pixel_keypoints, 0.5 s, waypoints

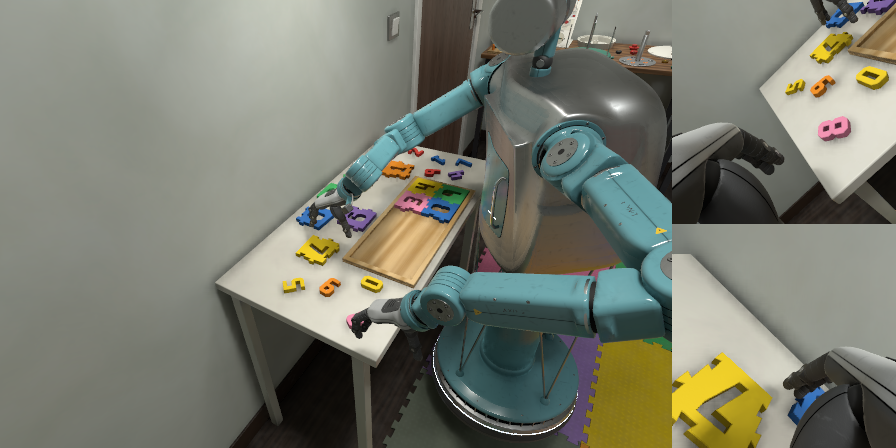R -17 11 1154, 7 79 61, -85 -28 45, 96, tips 15 -13 122, 21 105 125, 4 107 125. L 101 224 788, 7 80 60, 84 28 -46, 96, tips 15 12 123, 21 -106 124, 4 -106 125. Base. Camera 766, -7 -79 -61

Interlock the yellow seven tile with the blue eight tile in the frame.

R476474493498535494463517493t500500500i500501500m500500500 L552609500580693500525655500 B500500500
